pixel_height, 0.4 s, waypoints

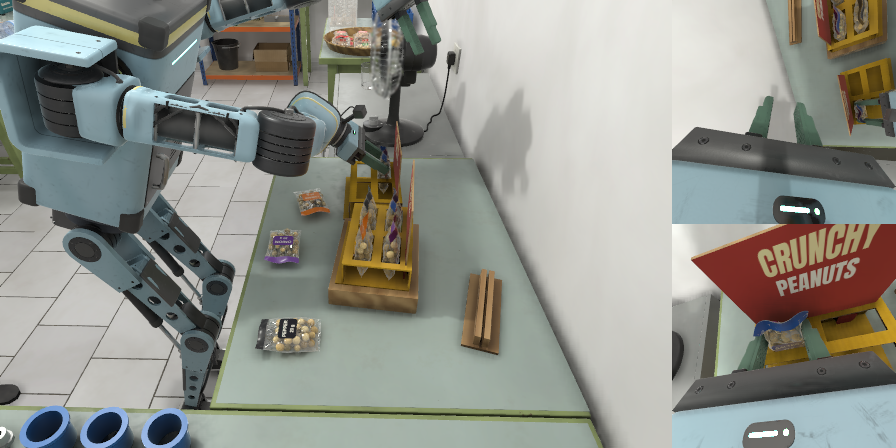R 114 530 956, 82 58 -2, -6 4 -100, 46. L 166 221 855, 43 80 -42, -63 60 50, 30. Base. Camera 605, 0 60 80, 100 1 0

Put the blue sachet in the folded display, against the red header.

R382161076500500500529 L425042383499500500500 B500500500
